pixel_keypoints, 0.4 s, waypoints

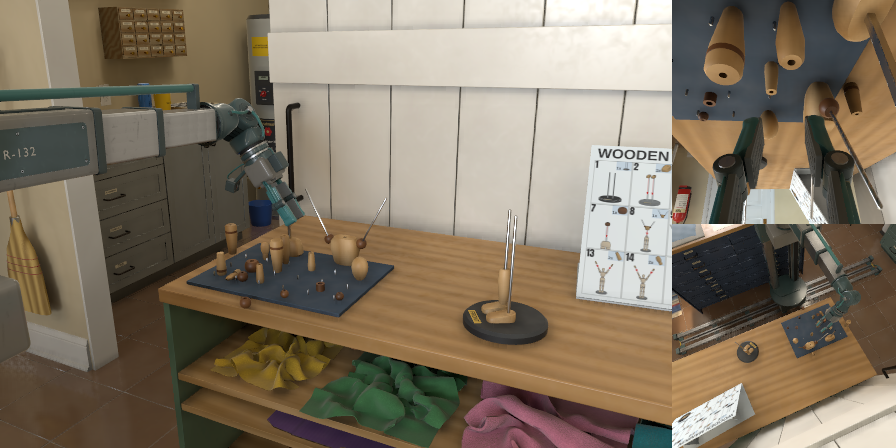R -91 -19 1238, 51 85 9, 34 -29 90, 31. Base. Camera 474, -2 -95 -30

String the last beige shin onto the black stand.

R416424516441502517451492517
